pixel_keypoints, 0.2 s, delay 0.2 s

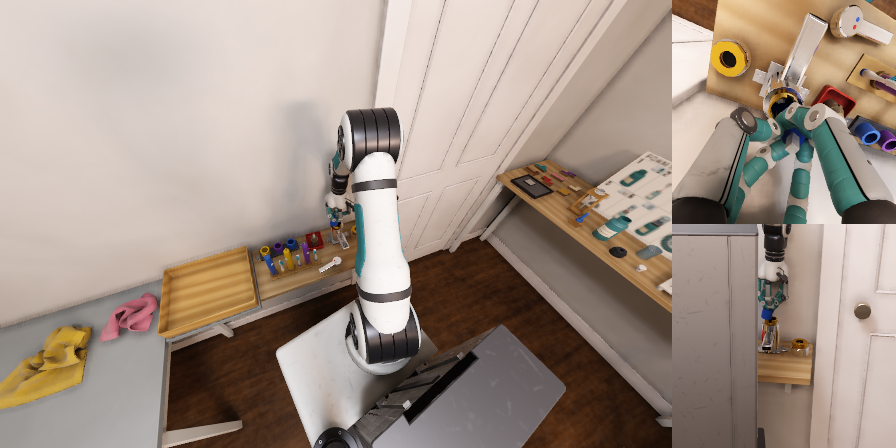R 4 -35 988, -4 64 77, -98 -16 8, 22, tips 0 -10 142, 9 -13 142, 23 -6 140, 14 18 137, -6 10 138. Camera 900, 0 -63 -78

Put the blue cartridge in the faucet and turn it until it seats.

R501457502507488501493486502t500529475i463522458m459481460r503459465l534493465
